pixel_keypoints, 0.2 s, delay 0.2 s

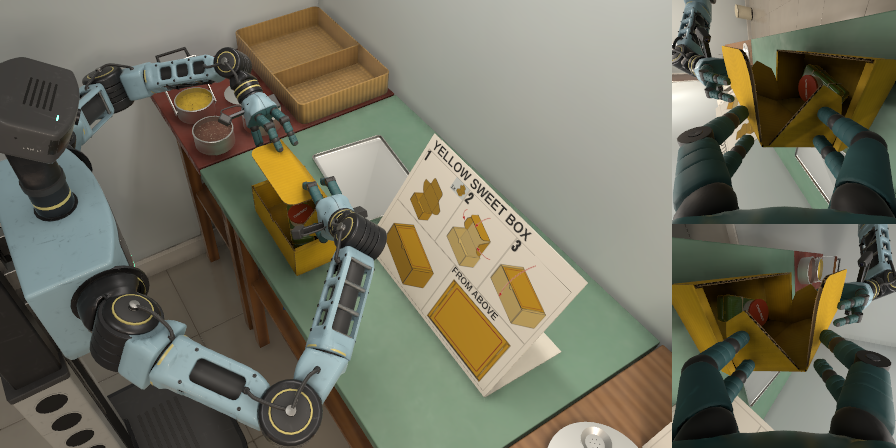R -31 -38 1209, -33 -28 90, -19 -92 -35, 72, tips 18 -44 132, 19 45 131, -19 43 131, -19 -43 131. L -118 -159 1313, 49 87 -8, -29 25 92, 71, tips 18 43 131, 19 -44 131, -19 -43 131, -19 42 131. Base. Camera 1065, 0 -65 -76

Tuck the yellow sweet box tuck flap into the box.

R488519510475518508466465511t501505500i500490500m500490500r500510500 L407341509431420506436400511t501500500i500503500m500500500r500500500 B500500500
